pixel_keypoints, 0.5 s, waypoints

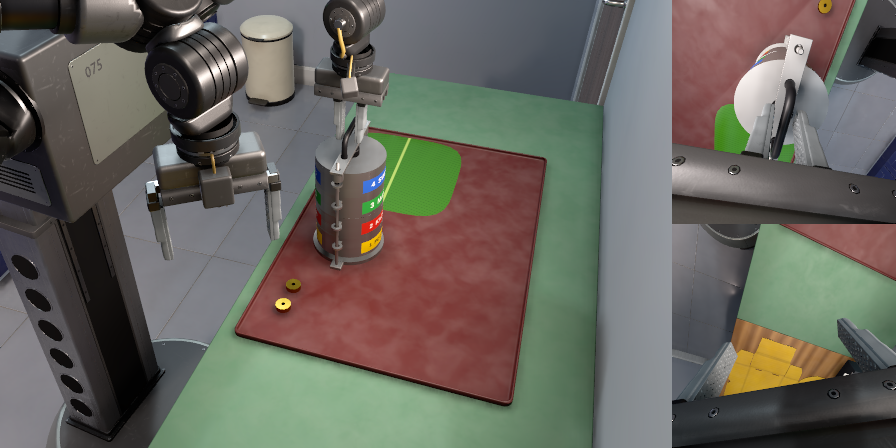R -132 15 767, 0 77 64, 96 -18 22, 110. L 23 -153 1127, -2 76 65, -95 -21 21, 22. Base. Camera 867, 1 -77 -64

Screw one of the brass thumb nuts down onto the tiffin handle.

R373387500 L498227470480330466515328479 B500500500
